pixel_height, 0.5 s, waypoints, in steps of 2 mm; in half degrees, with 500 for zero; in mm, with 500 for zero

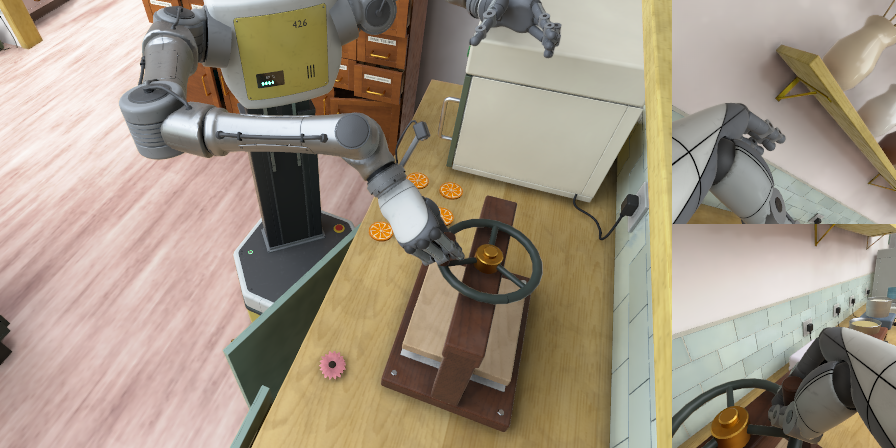R 181 602 454, 67 73 -13, 0 -18 -98, 0, tips 17 39 133, 18 52 134, 7 49 66, -11 46 60. L 295 404 769, -30 9 -95, -94 11 31, 104, tips 9 10 133, 25 -112 135, 6 -113 135, -11 -113 131. Camera 1801, -1 76 65, 100 2 0

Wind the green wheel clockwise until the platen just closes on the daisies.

R508211600501498502500t500507498i502490496m500500502r500499501 L511036699500500500500
